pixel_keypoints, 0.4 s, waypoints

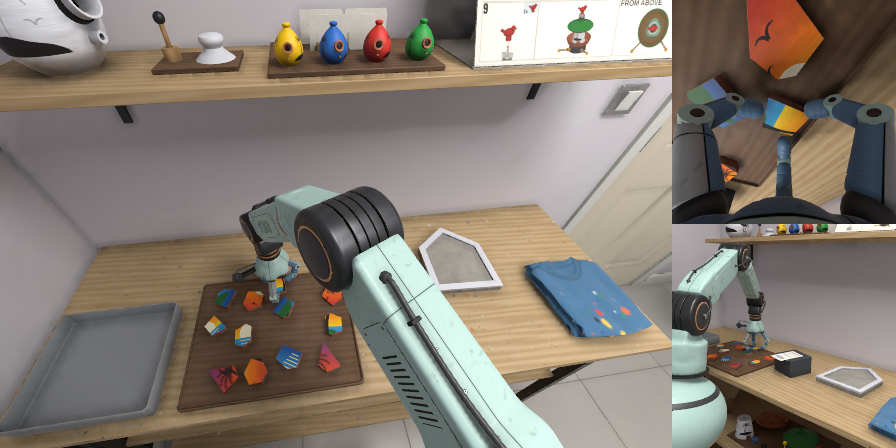R -167 177 810, 0 71 70, -8 -70 71, 49, tips 0 -33 133, 28 16 133, -28 16 133. Base. Head -8 45. Camera 717, 0 -71 -71

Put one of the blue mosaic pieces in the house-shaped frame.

R434555507440610503442576510t500500500i500500500m500500500 B500500500
